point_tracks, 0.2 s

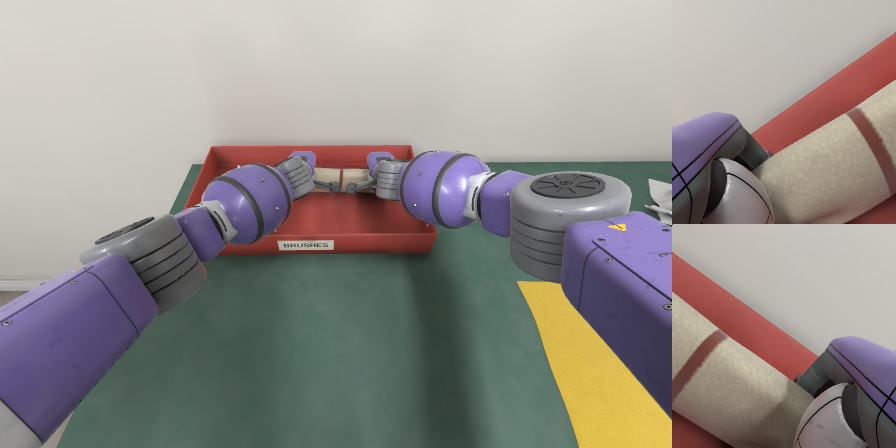R 95 -108 771, 0 37 93, -1 -93 37, 13, tips 15 28 124, 21 57 125, 4 56 125, -13 51 122. L -69 -111 772, 0 36 93, 1 93 -36, 13, tips 15 -29 125, 21 -57 126, 3 -57 125, -13 -72 121. Base. Head 0 50. Camera 555, 0 -64 -77
0: (377.4, 155.2, 0.660)
1: (371.5, 187.4, 0.765)
2: (370.8, 176.3, 0.778)
3: (0.015, 0.028, 0.124)
4: (0.021, 0.057, 0.125)
5: (0.004, 0.056, 0.125)
6: (-0.013, 0.051, 0.122)
10: (304.3, 154.4, 0.660)
11: (308.7, 186.4, 0.766)
12: (309.0, 175.6, 0.778)
13: (0.015, -0.029, 0.125)
14: (0.021, -0.057, 0.126)
15: (0.003, -0.057, 0.125)
16: (-0.013, -0.072, 0.121)
base: (0.000, 0.000, 0.000)
head: (-0.002, 0.871)

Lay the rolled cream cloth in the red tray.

0: (377.4, 156.3, 0.659)
1: (371.5, 189.0, 0.763)
2: (370.9, 178.8, 0.776)
3: (0.015, 0.030, 0.124)
4: (0.021, 0.056, 0.125)
5: (0.004, 0.055, 0.125)
6: (-0.013, 0.051, 0.121)
10: (304.3, 155.9, 0.660)
11: (308.7, 186.5, 0.767)
12: (308.9, 179.9, 0.774)
13: (0.015, -0.032, 0.124)
14: (0.021, -0.055, 0.125)
15: (0.004, -0.055, 0.125)
16: (-0.013, -0.073, 0.121)
